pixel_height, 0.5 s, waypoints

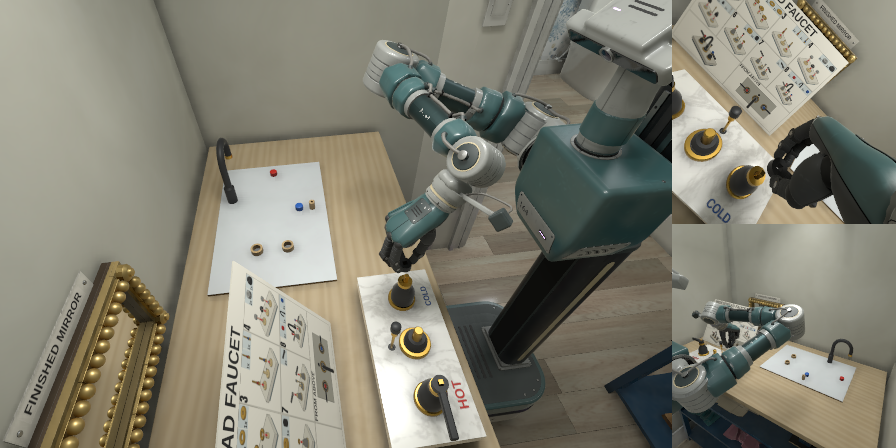R 121 538 393, -1 100 0, -94 -1 -34, 17, tips 15 30 124, 24 63 125, 7 61 125, -10 42 56, -22 42 51. Base. Camera 717, -2 74 68, 100 2 0

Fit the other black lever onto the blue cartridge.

R408269157503506503485t502523491i498486495m499489495r500499500l500500500 B500500500
